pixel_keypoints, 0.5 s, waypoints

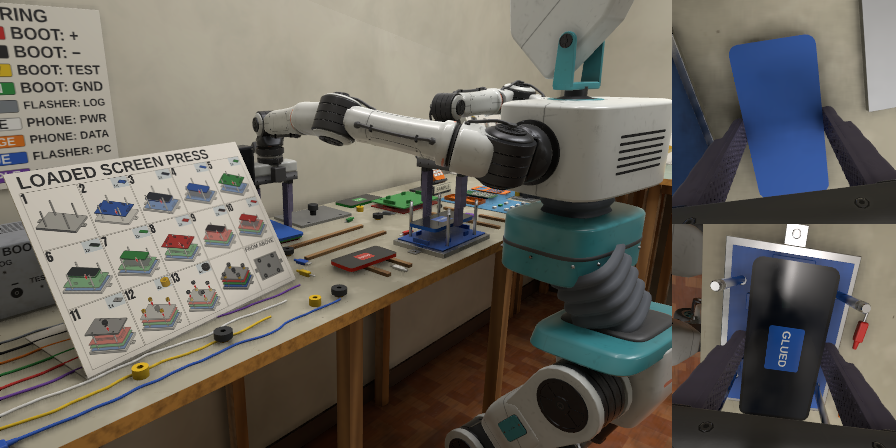R 255 -16 1204, 1 96 28, -70 -19 69, 77. L -160 7 1278, 1 96 28, 77 -19 61, 77. Base. Camera 390, -1 -96 -28

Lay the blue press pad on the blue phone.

R608425503621504505590493501 L435434500452497498422507502 B500500500
